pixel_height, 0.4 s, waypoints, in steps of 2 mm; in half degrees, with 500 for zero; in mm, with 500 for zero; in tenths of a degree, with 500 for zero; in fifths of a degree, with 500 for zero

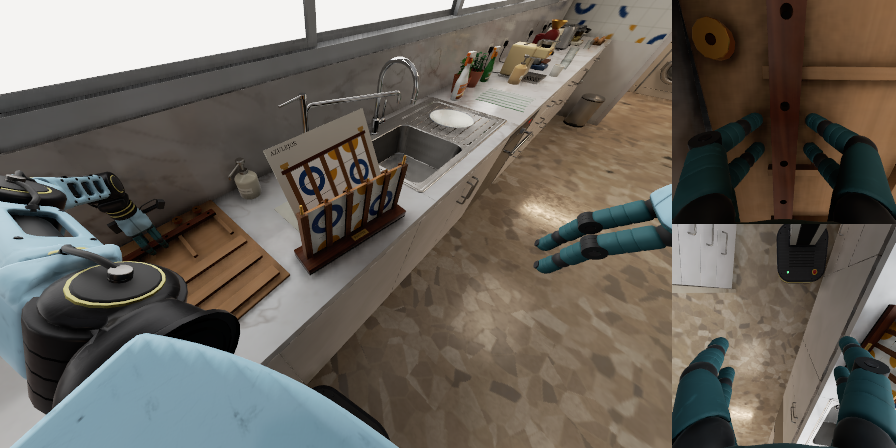R 308 224 117, 0 100 0, -85 0 52, 112, tips 19 -66 131, 19 66 131, -19 66 131, -19 -66 131. L -572 578 428, 0 100 -1, 74 0 -67, 44, tips 18 30 131, 19 -30 131, -19 -30 131, -19 30 131. Base. Head 32 49. Camera 1531, 0 75 66, 100 0 0

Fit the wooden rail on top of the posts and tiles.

Ri500500500m500500500 L154242476500500500477t500488500i500512500m500512500r500488500
